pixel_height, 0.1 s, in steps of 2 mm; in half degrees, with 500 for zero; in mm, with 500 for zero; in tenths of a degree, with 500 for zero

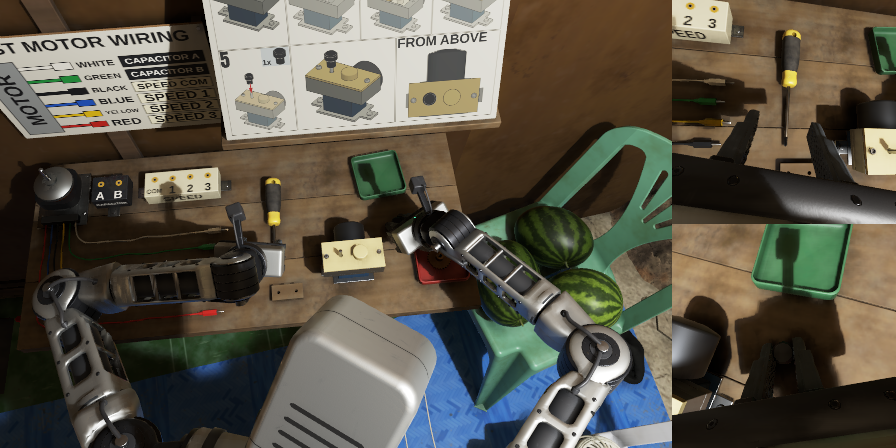R 124 1060 483, -34 82 46, 80 0 60, 20. L -136 975 400, 5 82 57, 100 -1 -7, 54. Base. Camera 1860, 0 91 41, 100 0 0

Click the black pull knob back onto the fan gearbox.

R397219406500500500480 B500500500
